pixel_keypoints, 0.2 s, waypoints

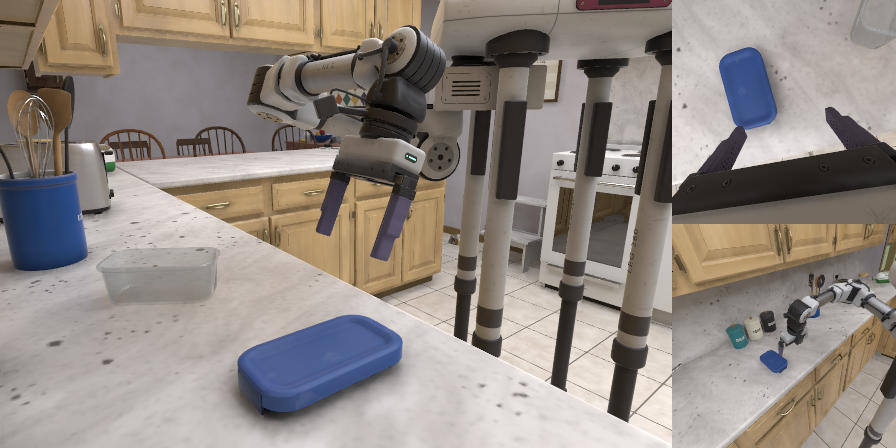R 19 15 529, -32 95 3, -54 -21 81, 110. Camera 266, -1 -97 -25

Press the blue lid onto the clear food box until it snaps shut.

R560421402564604386490550400
